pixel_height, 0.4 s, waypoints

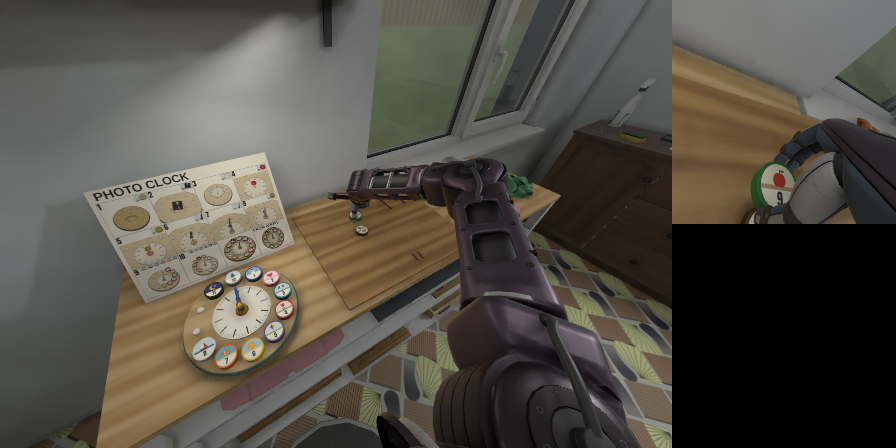R 64 487 584, 0 100 0, 14 0 99, 39, tips 13 11 105, 20 63 105, 5 63 105, -8 35 48, -18 35 43. Base. Camera 555, 0 67 74, 100 0 0

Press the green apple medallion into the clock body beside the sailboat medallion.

R318235075500493500485t501522496i499489498m500489497r500500500l500500500 B500500500
